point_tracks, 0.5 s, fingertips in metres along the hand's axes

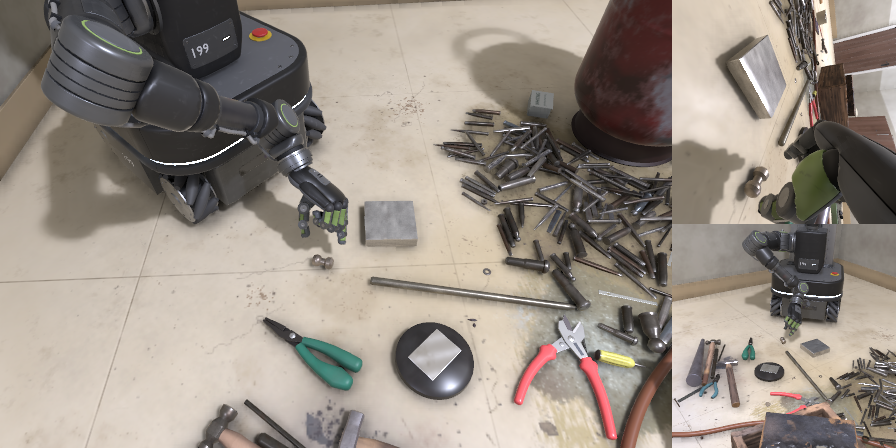R -22 19 774, -13 94 31, 96 20 -20, 36, tips 16 15 113, 17 85 113, 6 50 71, -12 46 64, -26 44 58. Camera 672, -3 -63 -77
0: (331.4, 169.3, 0.737)
1: (308.6, 230.1, 0.780)
2: (337.6, 236.3, 0.768)
3 thumb: (0.016, 0.015, 0.113)
4 index: (0.017, 0.085, 0.113)
5 middle: (0.006, 0.050, 0.071)
6 ring: (-0.012, 0.046, 0.064)
7 little: (-0.026, 0.044, 0.058)

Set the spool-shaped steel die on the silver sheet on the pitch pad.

0: (330.7, 193.3, 0.753)
1: (308.1, 251.5, 0.796)
2: (336.6, 258.2, 0.784)
